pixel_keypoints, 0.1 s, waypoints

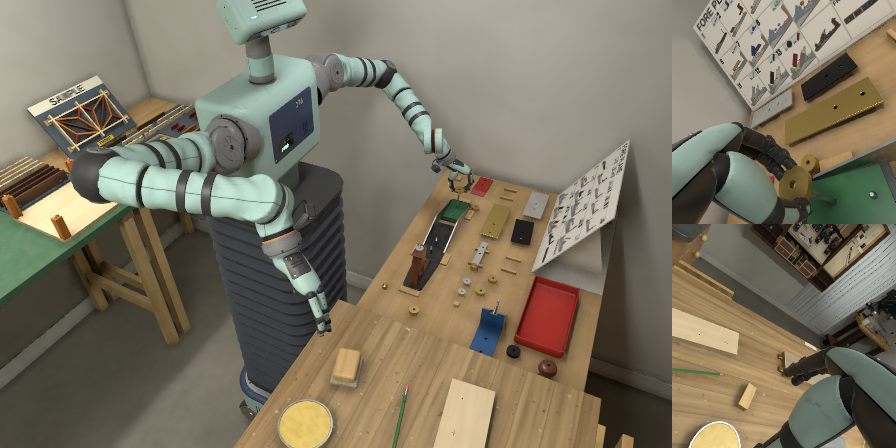R -43 146 869, 5 77 63, 52 52 -68, 81, tips 13 -10 103, 18 89 104, 3 90 105. L 408 -117 1677, 5 77 63, -100 4 3, 26, tips 13 -20 104, 20 -59 105, 6 -58 105. Base. Camera 1081, -5 -77 -63

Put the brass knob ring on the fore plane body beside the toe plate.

R468549500 L625402502616448502625448502t501489498i499508498m500505498 B500499500
